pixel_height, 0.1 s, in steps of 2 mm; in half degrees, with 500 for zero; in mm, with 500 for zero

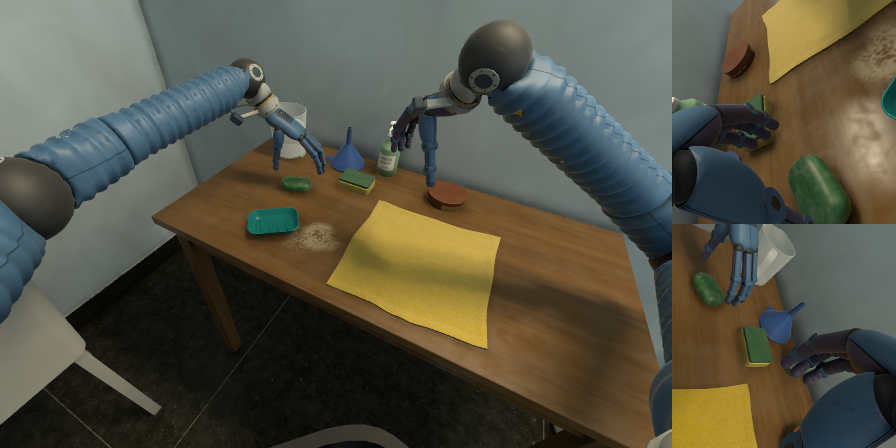R 167 313 527, 0 100 0, -30 0 95, 116, tips 15 -27 139, 23 111 142, 6 111 142, -11 111 137. L -113 452 719, -5 100 0, -99 -5 11, 111, tips 13 -6 147, 25 -131 135, 6 -135 140, -13 -132 133. Camera 1288, 3 68 73, 100 -4 0

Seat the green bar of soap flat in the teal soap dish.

R412162488 L288170410500503500499t500500500r499500500
